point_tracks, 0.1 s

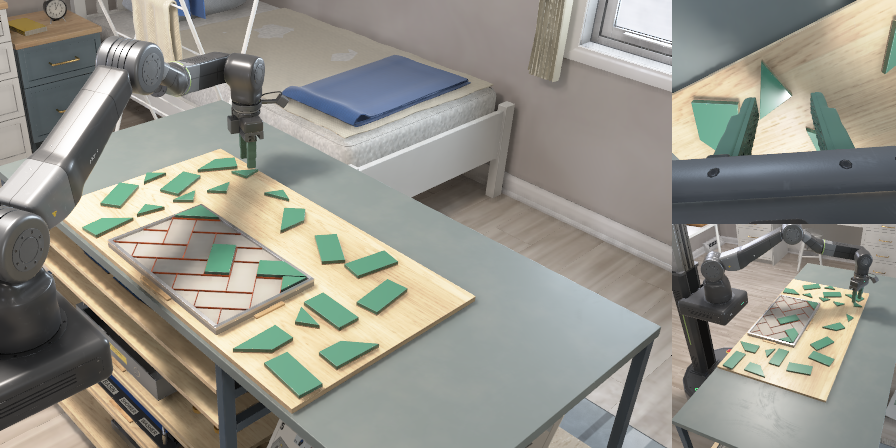R -216 -161 1989, -4 85 52, 38 49 -78, 45. Base. Camera 970, 3 -85 -52
0: (245.7, 112.0, 1.927)
1: (242.8, 151.7, 2.015)
2: (250.8, 163.1, 1.963)
base: (0.000, 0.000, 0.000)

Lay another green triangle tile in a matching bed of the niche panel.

0: (245.4, 112.6, 1.928)
1: (242.8, 152.2, 2.016)
2: (250.1, 163.7, 1.965)
